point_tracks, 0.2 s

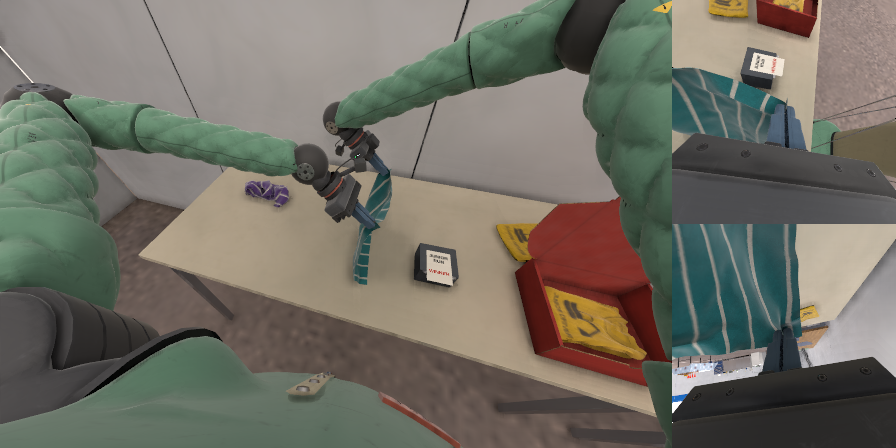R 152 -171 713, 70 61 38, 29 -73 62, 2. L 86 -5 572, 70 61 38, -29 72 -63, 2. Base. Head 17 49. Camera 711, 0 -65 -76
0: (357.8, 141.3, 0.668)
1: (382.1, 171.3, 0.707)
2: (383.2, 167.4, 0.720)
10: (335.7, 190.1, 0.526)
11: (367.7, 224.4, 0.565)
12: (369.4, 218.2, 0.578)
base: (0.000, 0.000, 0.000)
head: (0.299, 0.849)

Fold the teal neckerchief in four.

0: (351.6, 145.5, 0.684)
1: (375.9, 174.6, 0.722)
2: (377.2, 170.5, 0.736)
10: (328.7, 193.7, 0.541)
11: (360.4, 226.9, 0.579)
12: (362.3, 220.5, 0.593)
head: (0.297, 0.849)
